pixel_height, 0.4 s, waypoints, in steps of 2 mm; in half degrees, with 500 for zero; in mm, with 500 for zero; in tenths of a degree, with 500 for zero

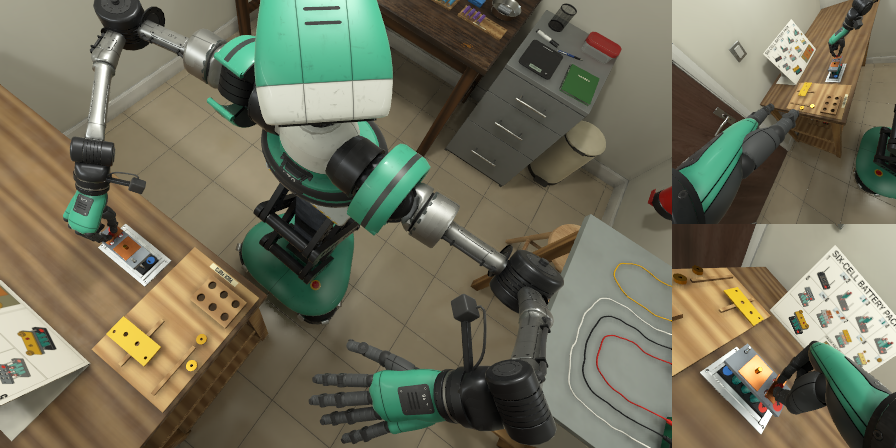R -428 834 304, -1 100 1, -38 0 -92, 0, tips 16 36 124, 16 56 125, 6 44 67, -10 42 59, -21 41 53. L 154 575 -1, 4 98 19, 97 -8 23, 49, tips 69 -87 87, 34 -146 93, 6 -157 98, -23 -147 95, -49 -123 82. Base. Camera 1798, 13 91 39, 99 -14 0

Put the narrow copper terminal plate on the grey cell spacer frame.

R110235478494503502500t500505499i501496499m500500499r500500500l500500500 L380372611500500500499t500499500m499499499r500499498l501499501 B500500501
